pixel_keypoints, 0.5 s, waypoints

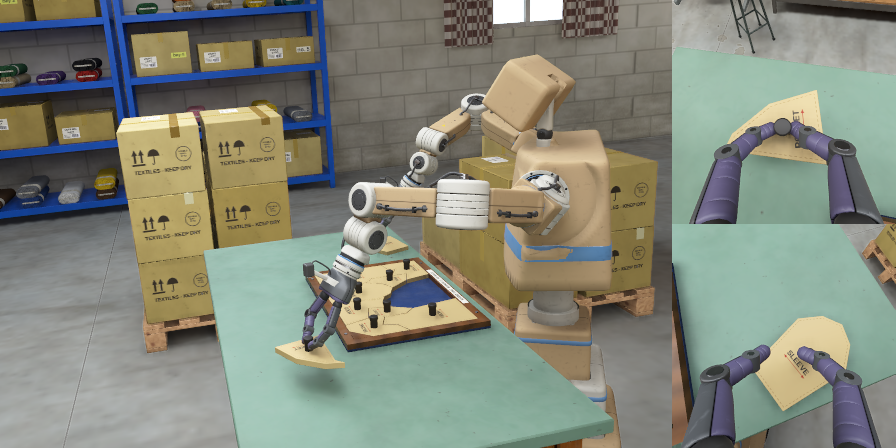R 142 8 2136, -51 80 31, 15 -28 95, 31, tips 0 -24 146, 0 23 146. L -51 229 1359, -46 89 -1, -43 -22 88, 12, tips 0 13 146, 0 -15 146. Base. Camera 1508, -7 -96 -28

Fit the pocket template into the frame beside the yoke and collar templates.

R567452511546502514550494517t500500500i500500500 L517584516486654526488659533t500492497i500513495 B500500500
